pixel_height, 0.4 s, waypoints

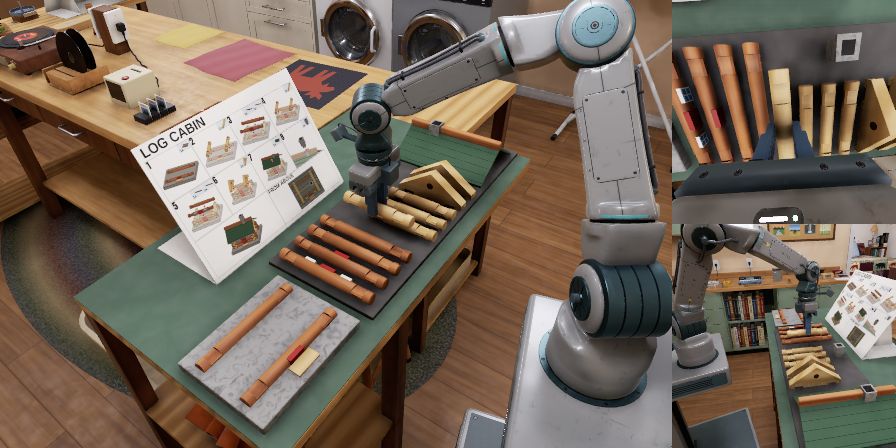R 49 632 812, 4 100 6, 60 -7 79, 23. Camera 721, -4 64 77, 100 6 0

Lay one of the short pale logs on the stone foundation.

R376203092500500500477
